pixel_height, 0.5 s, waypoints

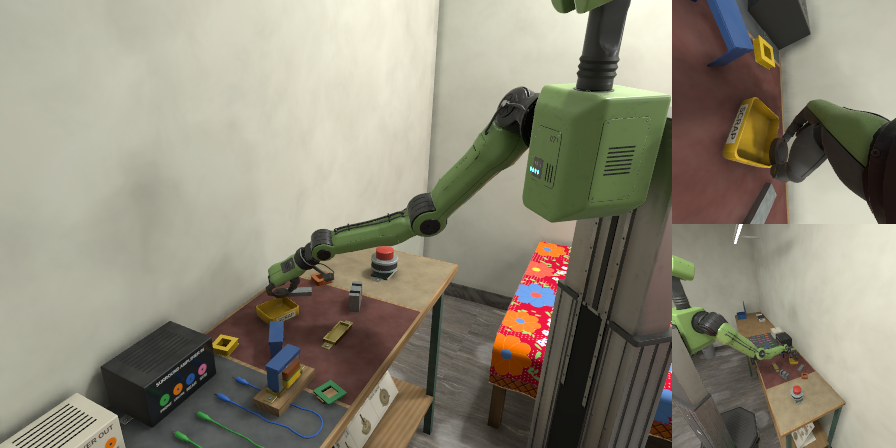R -170 753 1251, -18 85 50, -94 0 -34, 25, tips 14 19 124, 15 73 125, 6 45 63, -10 43 56. Camera 816, 0 40 92, 100 1 0

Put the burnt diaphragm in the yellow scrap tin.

R276294062500496500485t501516497i502486497m500500500r500500500
